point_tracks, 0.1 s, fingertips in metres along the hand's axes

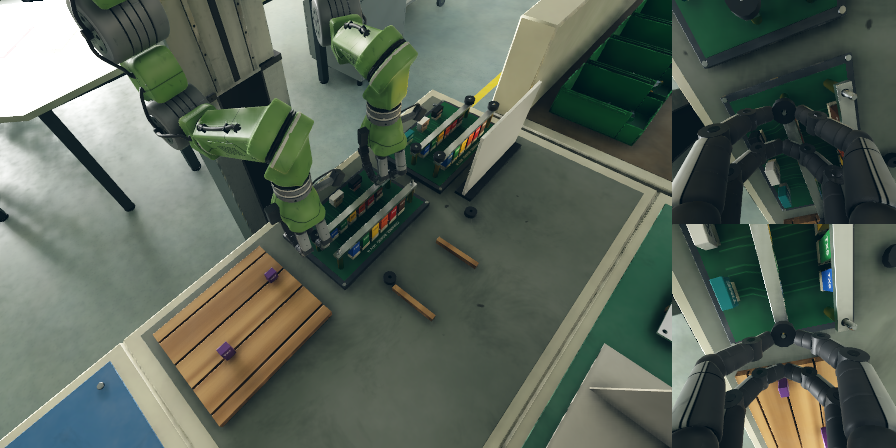R -56 31 668, 7 57 82, 57 65 -50, 16, tips 18 -16 146, 18 16 146, -18 5 142, -18 -5 142. L 94 -106 749, 7 57 82, 44 72 -53, 17, tips 20 17 146, 18 -16 146, -18 -6 142, -18 4 142. Base. Camera 1492, -7 -57 -82
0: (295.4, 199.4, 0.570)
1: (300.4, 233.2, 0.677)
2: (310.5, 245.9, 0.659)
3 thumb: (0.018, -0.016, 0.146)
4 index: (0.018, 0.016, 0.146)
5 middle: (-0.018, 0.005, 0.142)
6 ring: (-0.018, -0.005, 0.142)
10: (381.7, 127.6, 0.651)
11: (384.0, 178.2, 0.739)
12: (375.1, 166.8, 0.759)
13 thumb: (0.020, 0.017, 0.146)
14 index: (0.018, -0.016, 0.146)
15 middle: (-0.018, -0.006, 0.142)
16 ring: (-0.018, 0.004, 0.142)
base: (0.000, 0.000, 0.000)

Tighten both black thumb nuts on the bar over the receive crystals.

0: (297.1, 197.7, 0.570)
1: (304.2, 234.2, 0.674)
2: (310.1, 241.5, 0.664)
3 thumb: (0.018, 0.009, 0.133)
4 index: (0.013, -0.021, 0.124)
5 middle: (-0.018, -0.019, 0.127)
6 ring: (-0.018, 0.019, 0.127)
10: (382.4, 127.4, 0.651)
11: (382.7, 175.7, 0.744)
12: (377.4, 168.8, 0.756)
13 thumb: (0.019, -0.010, 0.132)
14 index: (0.018, 0.021, 0.124)
15 middle: (-0.018, 0.018, 0.126)
16 ring: (-0.018, -0.020, 0.127)
